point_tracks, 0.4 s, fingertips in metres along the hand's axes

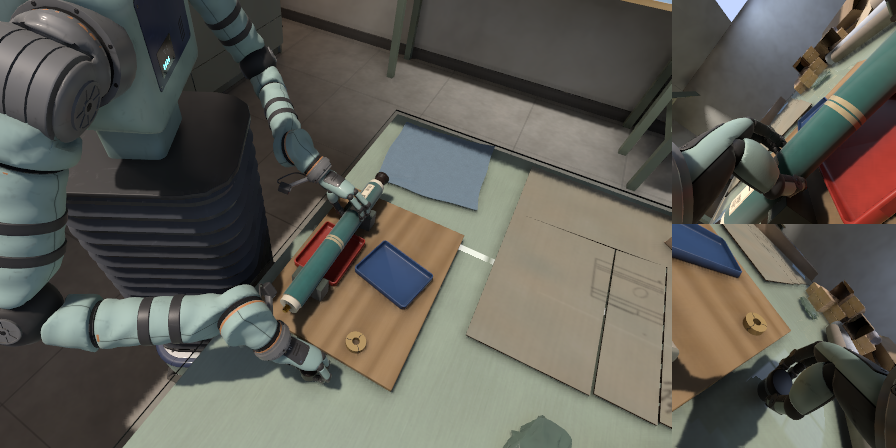R -52 265 710, -2 62 78, 94 29 -20, 25, tips 12 22 104, 21 59 105, 4 59 104. L 38 -19 893, 34 73 59, -80 -11 59, 39, tips 12 -13 104, 17 -64 105, 3 -65 105. Base. Camera 753, 3 -63 -78
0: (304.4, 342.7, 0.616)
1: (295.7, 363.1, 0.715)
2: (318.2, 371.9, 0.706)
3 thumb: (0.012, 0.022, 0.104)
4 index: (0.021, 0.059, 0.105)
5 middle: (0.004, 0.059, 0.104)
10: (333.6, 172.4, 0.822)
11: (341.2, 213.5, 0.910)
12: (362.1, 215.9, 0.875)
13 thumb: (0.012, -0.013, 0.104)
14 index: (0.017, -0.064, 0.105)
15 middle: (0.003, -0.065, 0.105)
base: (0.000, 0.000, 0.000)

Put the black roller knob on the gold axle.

0: (297.7, 352.7, 0.576)
1: (298.4, 358.6, 0.687)
2: (313.9, 365.7, 0.681)
3 thumb: (0.015, 0.035, 0.100)
4 index: (0.017, 0.048, 0.103)
5 middle: (0.004, 0.054, 0.104)
10: (333.8, 172.6, 0.823)
11: (343.9, 214.0, 0.906)
12: (359.5, 215.7, 0.880)
13 thumb: (0.016, -0.052, 0.090)
14 index: (0.017, -0.038, 0.097)
15 middle: (0.004, -0.050, 0.100)
